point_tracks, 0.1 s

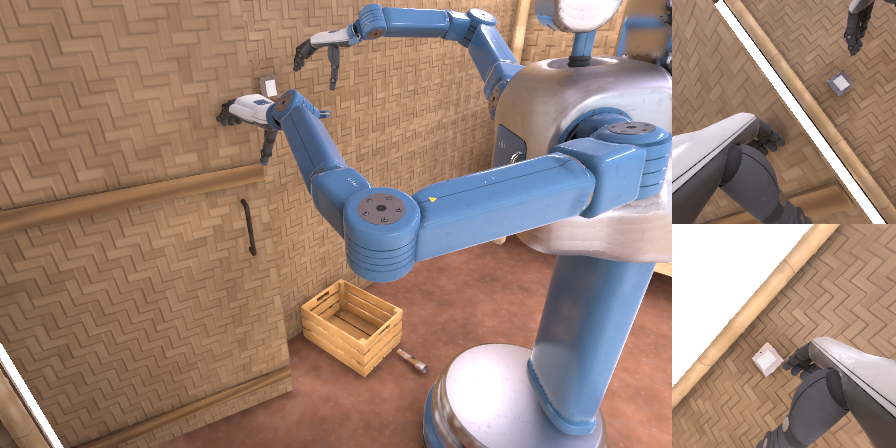R -76 -538 1442, -32 67 67, -86 -50 9, 128, tips 21 -8 177, 30 141 178, 6 141 178, -18 142 173, -40 141 149. L -245 -244 1138, -40 48 78, 57 80 -19, 128, tips 22 9 177, 30 -141 178, 6 -141 178, -18 -142 173, -39 -141 149. Camera 1493, -4 -88 -47
0: (324.0, 42.3, 1.361)
1: (331.6, 84.1, 1.435)
2: (296.6, 64.9, 1.448)
3: (0.021, -0.008, 0.177)
4: (0.030, 0.141, 0.178)
5: (0.006, 0.141, 0.178)
6: (-0.018, 0.142, 0.173)
7: (-0.040, 0.141, 0.149)
10: (260.1, 108.4, 1.044)
11: (263.2, 157.7, 1.124)
12: (235.7, 118.4, 1.152)
13: (0.022, 0.009, 0.177)
14: (0.030, -0.141, 0.178)
15: (0.006, -0.141, 0.178)
16: (-0.018, -0.142, 0.173)
17: (-0.039, -0.141, 0.149)

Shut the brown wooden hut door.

0: (321.6, 51.4, 1.364)
1: (326.3, 92.7, 1.444)
2: (294.0, 69.6, 1.455)
3: (0.021, -0.008, 0.176)
5: (0.006, 0.142, 0.178)
10: (256.7, 104.7, 1.090)
11: (258.8, 152.4, 1.169)
12: (230.6, 114.6, 1.192)
13: (0.022, 0.008, 0.176)
15: (0.006, -0.142, 0.178)
17: (-0.040, -0.141, 0.149)
